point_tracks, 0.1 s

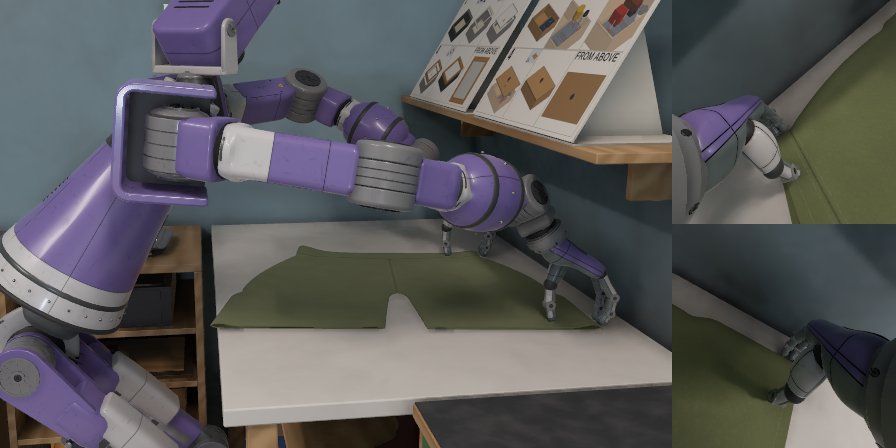R 398 149 1372, 0 98 22, 100 0 2, 61, tips 15 9 124, 21 84 126, 4 85 125, -12 85 122. L 280 56 1776, -1 98 22, -100 0 -2, 60, tips 15 -9 124, 21 -84 125, 4 -84 125, -12 -85 122. Base. Camera 463, 1 -98 -22
0: (579.1, 242.7, 1.345)
1: (550.0, 312.8, 1.371)
2: (598.4, 312.6, 1.372)
3: (0.015, 0.009, 0.124)
4: (0.021, 0.084, 0.126)
5: (0.004, 0.085, 0.125)
6: (-0.012, 0.085, 0.122)
10: (467.1, 194.1, 1.749)
11: (446.3, 248.8, 1.775)
12: (483.2, 248.9, 1.777)
13: (0.015, -0.009, 0.124)
14: (0.021, -0.084, 0.125)
15: (0.004, -0.084, 0.125)
16: (-0.012, -0.085, 0.122)
base: (0.000, 0.000, 0.000)

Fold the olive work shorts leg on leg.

0: (577.7, 243.9, 1.346)
1: (551.4, 313.9, 1.371)
2: (594.5, 313.7, 1.373)
3: (0.015, 0.015, 0.124)
4: (0.021, 0.080, 0.126)
5: (0.004, 0.080, 0.125)
6: (-0.012, 0.080, 0.122)
10: (466.1, 195.5, 1.750)
11: (447.2, 250.2, 1.776)
12: (480.3, 250.2, 1.777)
13: (0.015, -0.014, 0.124)
14: (0.021, -0.079, 0.125)
15: (0.004, -0.079, 0.125)
16: (-0.012, -0.080, 0.122)
